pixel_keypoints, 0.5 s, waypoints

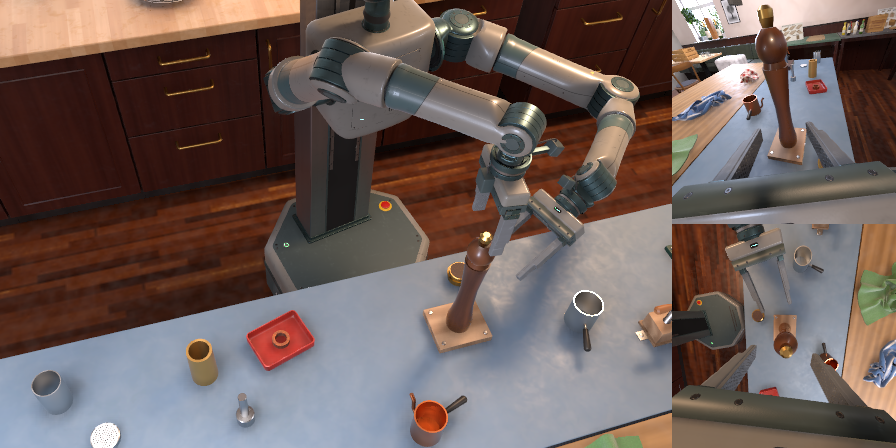R 293 5 1339, -3 62 79, 16 78 -61, 100. L 377 80 1528, -74 67 2, -58 -65 50, 80. Base. Camera 1426, 3 -62 -79

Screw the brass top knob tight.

R630371519612404516627468520 L709498500 B500500500
